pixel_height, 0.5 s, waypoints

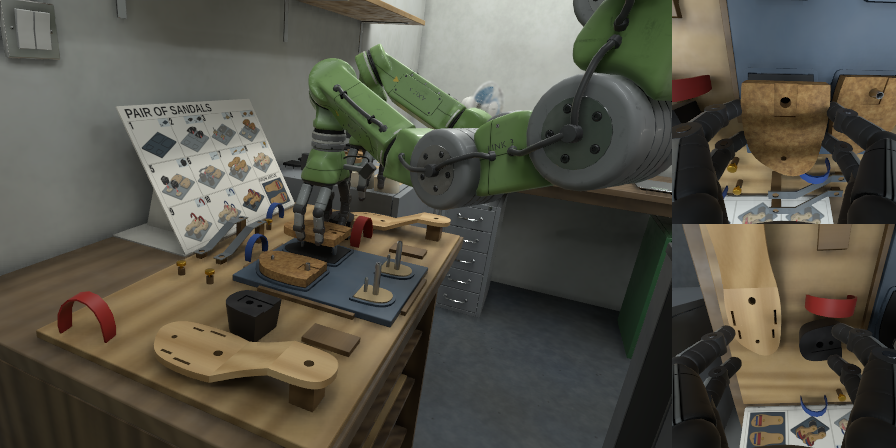R 81 252 984, 0 100 0, -43 0 -90, 95, tips 19 -56 147, 18 55 147, -18 55 147, -18 -56 147. L -5 289 800, -1 100 0, -42 -1 -91, 77, tips 18 47 147, 18 -46 147, -18 -45 147, -18 46 147. Base. Camera 365, 2 33 94, 100 -7 0

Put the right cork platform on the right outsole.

R363187113500500499501t500500500i500501500m500501500r500500500 L324227075501500500485t500477497i500535493m500536492r500464493 B500500500
